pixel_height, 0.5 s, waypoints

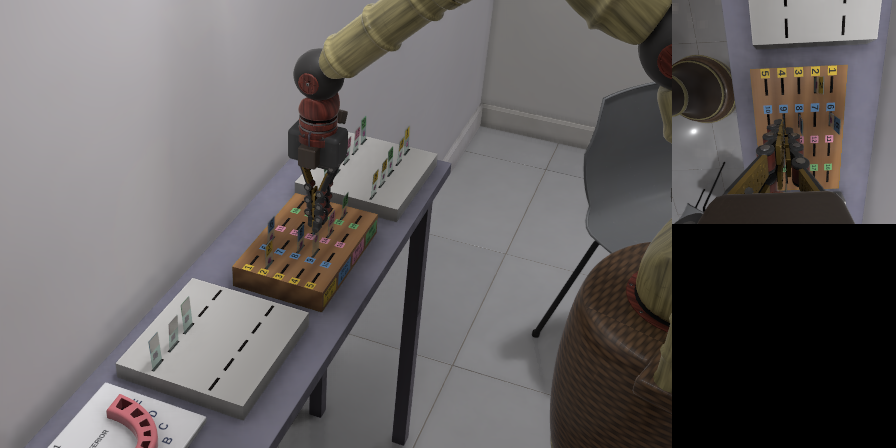R -6 961 1404, 0 100 0, -92 0 39, 0. Base. Camera 1083, 2 57 82, 100 -3 0

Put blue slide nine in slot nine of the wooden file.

R315222110500500500500
